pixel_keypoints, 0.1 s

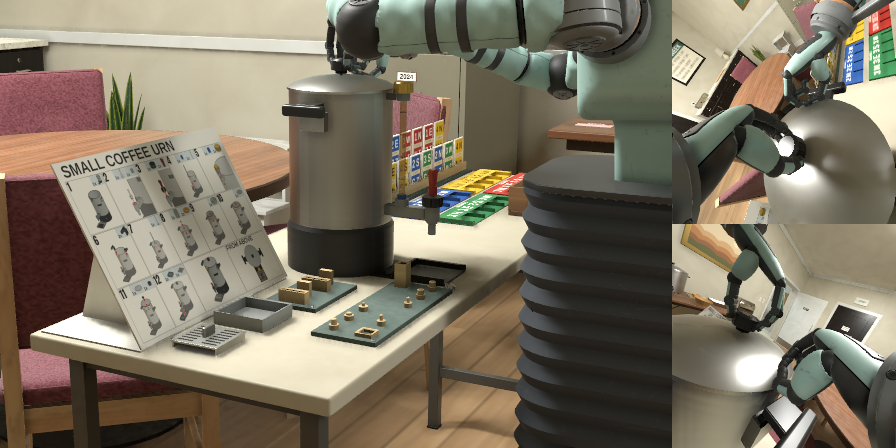R 37 -275 1986, -45 87 -21, -87 -48 -9, 0, tips 15 34 88, 17 42 90, 6 37 54. L 10 -294 1900, 0 97 23, 35 22 -91, 29, tips 14 -19 104, 20 -60 105, 5 -60 105. Base. Camera 548, 0 -97 -24

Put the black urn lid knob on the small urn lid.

R547206500523288500514280500t500499500i501500500m500500501 L505156499503258503505256497t500485496i499509498m500508498 B500500500
